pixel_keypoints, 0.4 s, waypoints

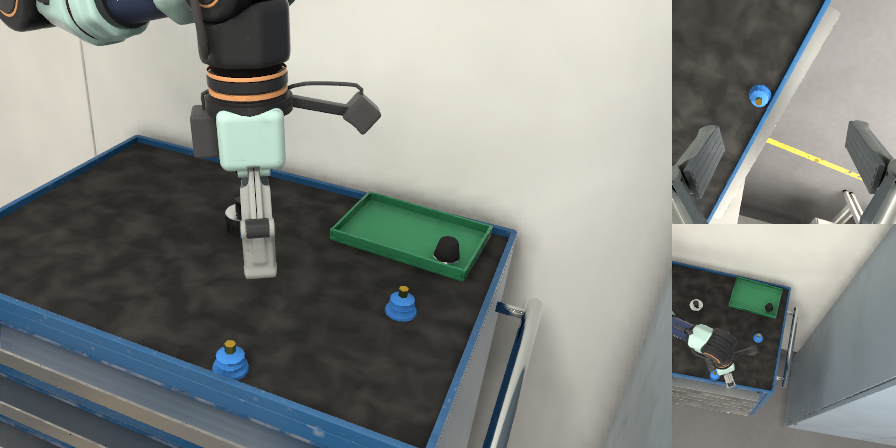R -69 18 597, 1 88 47, 13 46 -88, 96. Base. Camera 502, 6 -86 -51

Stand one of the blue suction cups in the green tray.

B509504500
